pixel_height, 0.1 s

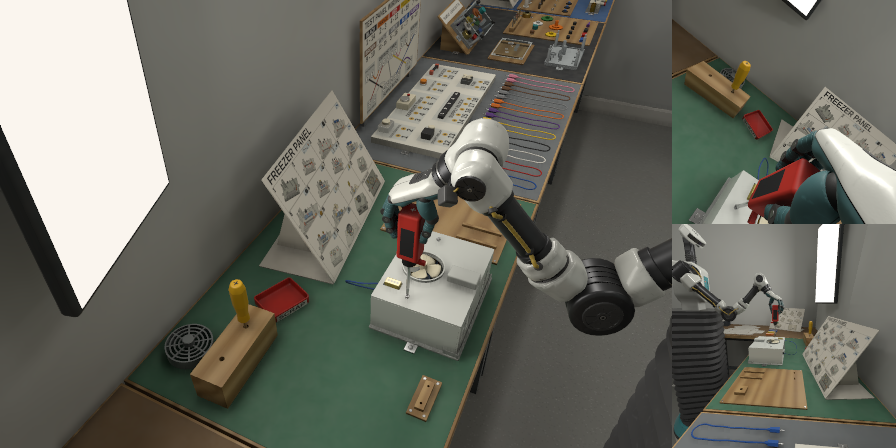R 110 658 751, 2 100 0, -89 2 45, 35, tips 15 21 124, 22 71 125, 5 71 125, -12 71 122, -28 67 109. Base. Camera 927, -2 64 76, 100 3 0

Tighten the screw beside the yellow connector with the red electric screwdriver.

R408232270500500500485t504548477i498471489m500484494r500492498l500500500 B500500500
